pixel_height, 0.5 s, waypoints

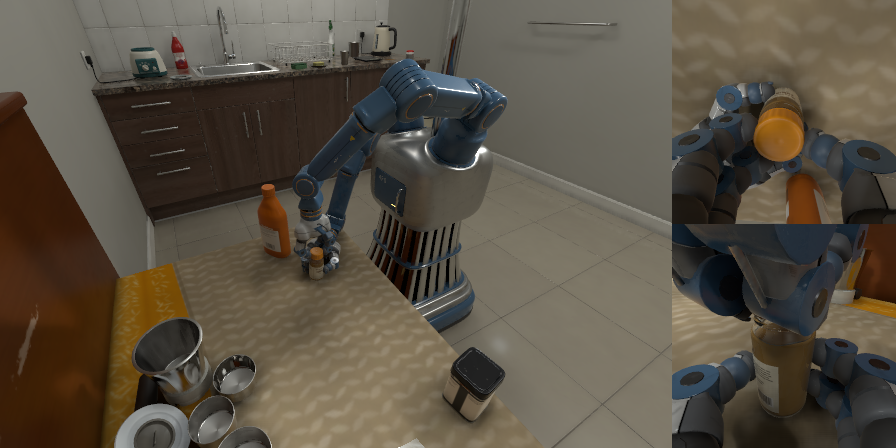R -64 643 702, -24 10 -97, -97 0 24, 36, tips 0 -31 116, 16 28 117, -14 28 117. L -70 576 697, 1 100 -4, -78 -1 -63, 25, tips 0 24 114, 16 -28 117, -14 -19 116. Camera 681, -1 57 82, 100 1 0

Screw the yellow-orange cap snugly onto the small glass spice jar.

R316264038500499500502t500499500i500502500m500502500 L313249106500501500502t500502500i500498500m500498500
